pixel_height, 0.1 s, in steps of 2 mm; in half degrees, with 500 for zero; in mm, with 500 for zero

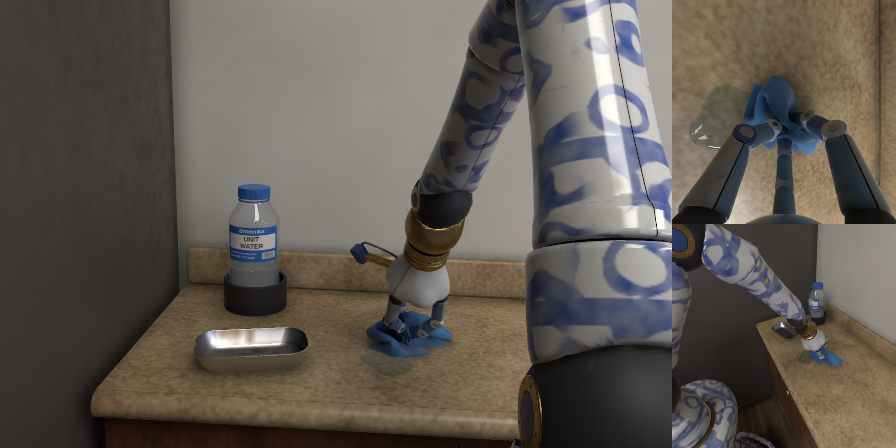R 115 367 828, -9 89 44, 77 -22 59, 4, tips 0 -3 147, 11 7 146, -11 7 147. Camera 1250, 1 24 97, 100 -3 0

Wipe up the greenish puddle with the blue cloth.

R383336433500500500540t500532474i463478465m538477464
